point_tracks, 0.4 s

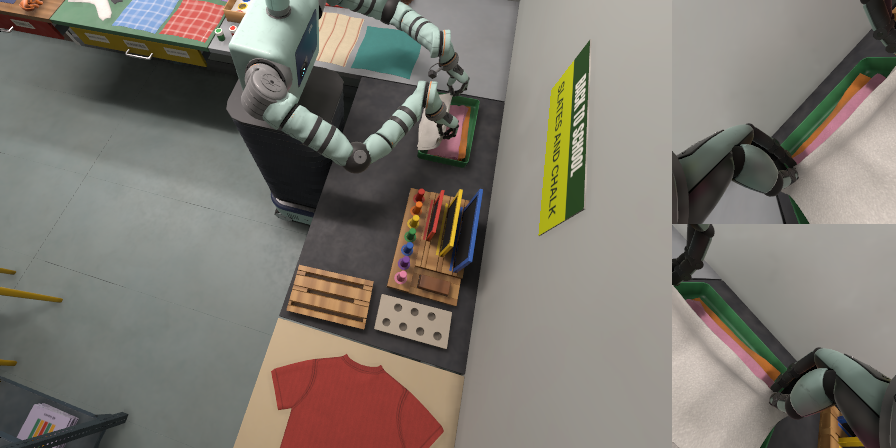R 376 -313 1107, 5 35 93, 96 25 -15, 0, tips 13 33 103, 19 44 105, 4 45 104. L 435 -484 1172, 5 36 93, -96 -25 15, 0, tips 13 -34 103, 18 -45 104, 4 -46 103. Base. Camera 1049, -6 -35 -93
0: (452.9, 109.8, 0.995)
1: (439.8, 132.8, 1.109)
2: (445.6, 134.0, 1.106)
3: (0.013, 0.033, 0.103)
4: (0.019, 0.044, 0.105)
5: (0.004, 0.045, 0.104)
10: (463.4, 65.3, 1.060)
11: (450.1, 91.5, 1.174)
12: (455.6, 92.5, 1.171)
13: (0.013, -0.034, 0.103)
14: (0.018, -0.045, 0.104)
15: (0.004, -0.046, 0.103)
base: (0.000, 0.000, 0.000)

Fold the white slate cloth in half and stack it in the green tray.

0: (458.9, 115.4, 1.010)
1: (445.5, 137.5, 1.123)
2: (451.3, 138.7, 1.120)
3: (0.014, 0.043, 0.099)
4: (0.017, 0.037, 0.102)
5: (0.004, 0.043, 0.103)
10: (469.0, 71.8, 1.077)
11: (455.5, 97.0, 1.190)
12: (460.9, 98.0, 1.187)
13: (0.014, -0.042, 0.100)
14: (0.017, -0.038, 0.102)
